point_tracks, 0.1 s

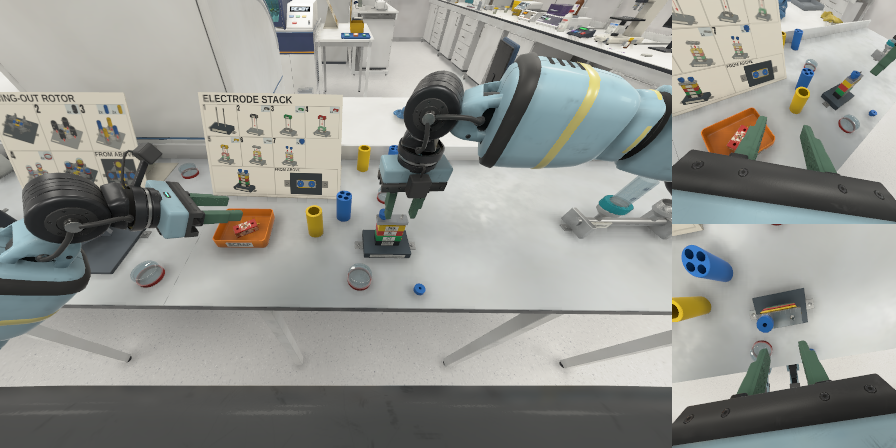R 134 -25 464, 0 66 75, 100 -2 2, 40. L -218 -32 453, 59 -6 81, 70 54 -47, 48. Base. Head 0 49. Camera 500, 0 -66 -75
0: (415.4, 160.6, 0.374)
1: (385.1, 211.1, 0.463)
2: (414.1, 210.5, 0.465)
10: (153.8, 207.0, 0.356)
11: (235.6, 216.0, 0.437)
12: (219.8, 199.0, 0.469)
base: (0.000, 0.000, 0.000)
head: (0.000, 0.849)

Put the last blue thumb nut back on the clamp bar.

0: (422.0, 166.7, 0.366)
1: (392.6, 221.6, 0.447)
2: (416.1, 211.6, 0.466)
10: (154.0, 207.2, 0.356)
11: (235.7, 216.1, 0.437)
12: (219.8, 199.1, 0.469)
